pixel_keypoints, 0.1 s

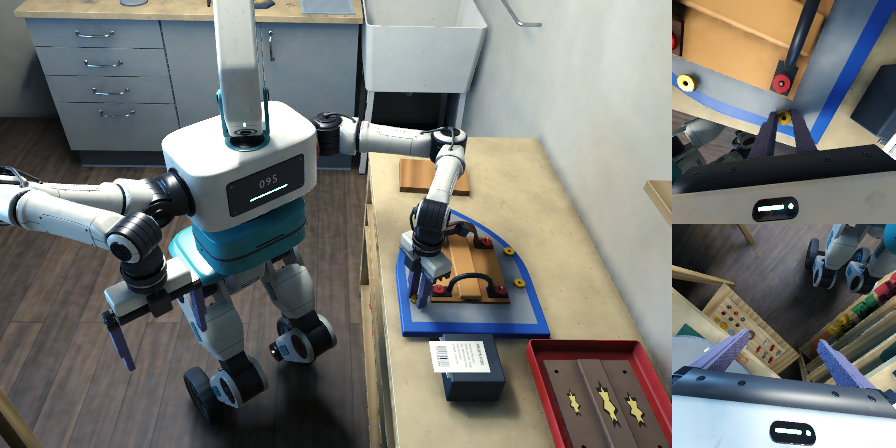R -307 214 991, -2 75 66, 79 -40 47, 128. L 193 175 1306, -3 75 66, 49 59 -65, 26. Base. Camera 1829, 2 -75 -66

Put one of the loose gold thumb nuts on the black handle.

L588547491583605498579597485 B500500500
